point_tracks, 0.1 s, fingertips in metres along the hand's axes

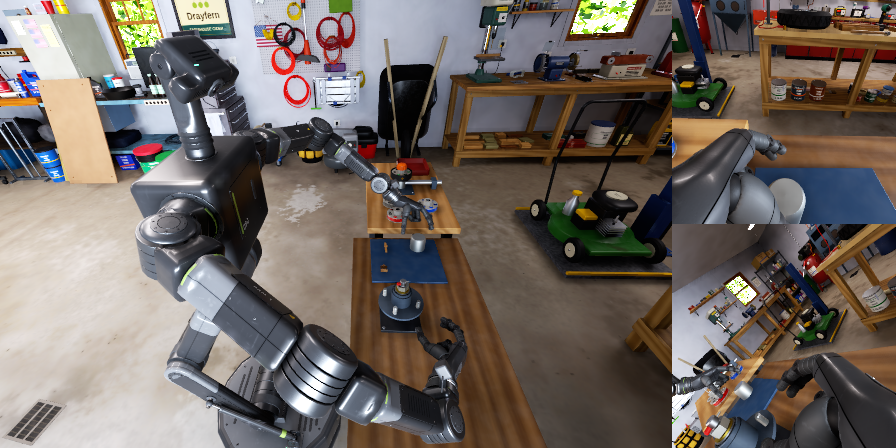R 241 259 754, -27 -40 88, 96 -19 20, 53, tips 15 13 125, 24 81 126, 7 81 125, -10 40 66, -21 40 59. L 307 18 1143, 16 98 -5, -98 16 -14, 96, tips 15 10 124, 24 -102 125, 6 -103 126, -10 -40 66, -22 -39 59. Base. Camera 776, -4 -82 -57
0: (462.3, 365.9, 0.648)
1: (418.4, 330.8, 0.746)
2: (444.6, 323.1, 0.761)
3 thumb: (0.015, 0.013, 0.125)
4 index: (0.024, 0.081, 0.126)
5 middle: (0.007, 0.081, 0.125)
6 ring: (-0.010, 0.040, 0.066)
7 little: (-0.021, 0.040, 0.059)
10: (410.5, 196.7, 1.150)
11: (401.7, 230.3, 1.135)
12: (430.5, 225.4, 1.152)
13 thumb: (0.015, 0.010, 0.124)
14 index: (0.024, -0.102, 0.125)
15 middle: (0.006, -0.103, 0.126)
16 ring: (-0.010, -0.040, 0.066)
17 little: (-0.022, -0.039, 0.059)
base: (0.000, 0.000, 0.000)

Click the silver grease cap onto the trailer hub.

0: (462.3, 366.0, 0.648)
1: (420.0, 330.3, 0.747)
2: (443.1, 323.5, 0.760)
3 thumb: (0.015, 0.017, 0.125)
4 index: (0.024, 0.076, 0.126)
5 middle: (0.007, 0.076, 0.125)
10: (411.3, 198.5, 1.155)
11: (404.3, 231.5, 1.141)
12: (429.3, 227.3, 1.156)
13 thumb: (0.015, 0.003, 0.124)
14 index: (0.024, -0.093, 0.126)
15 middle: (0.006, -0.094, 0.125)
16 ring: (-0.010, -0.040, 0.065)
17 little: (-0.021, -0.039, 0.060)
base: (0.000, 0.000, -0.001)
